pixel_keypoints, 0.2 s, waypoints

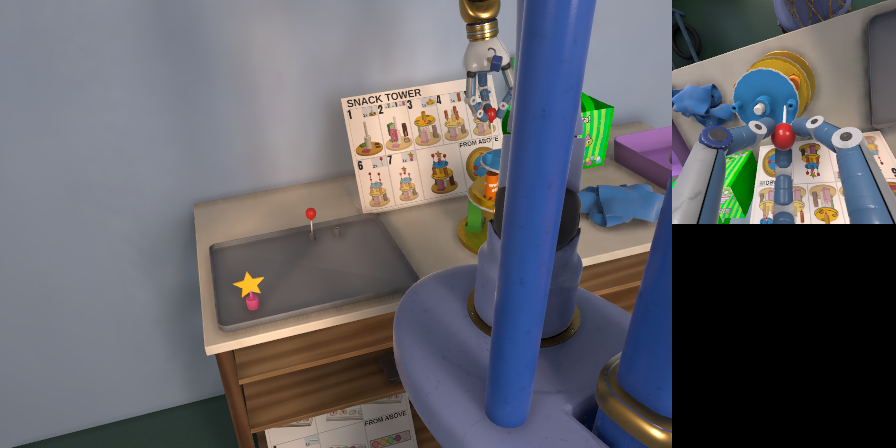R 316 -229 1109, 22 88 43, -84 -5 54, 20, tips 0 -18 146, 15 9 147, -17 9 146. Base. Camera 711, -7 -85 -52

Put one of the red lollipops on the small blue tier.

R647244498658332503646333496t500507497i492494496m507495497 B500500500
